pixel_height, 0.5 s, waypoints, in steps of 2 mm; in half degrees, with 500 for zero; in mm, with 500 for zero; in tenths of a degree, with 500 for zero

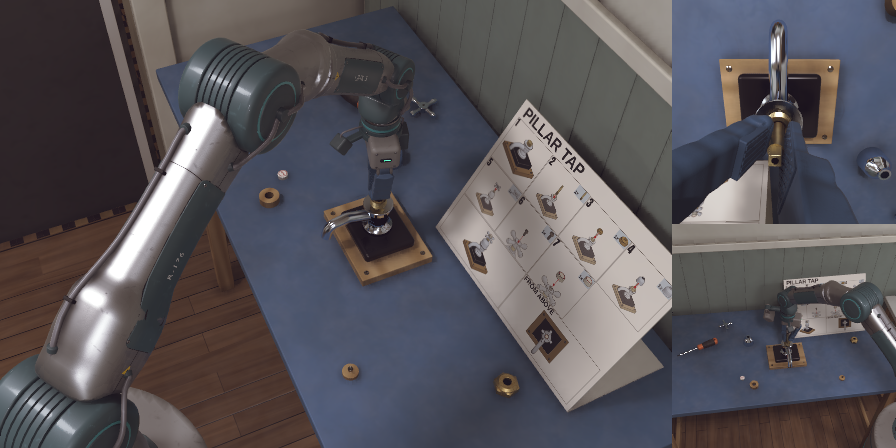R 65 1041 958, 0 100 0, -12 0 99, 12. Base. Camera 2000, -1 77 64, 100 1 0

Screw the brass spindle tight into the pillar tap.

R380187479500594500488
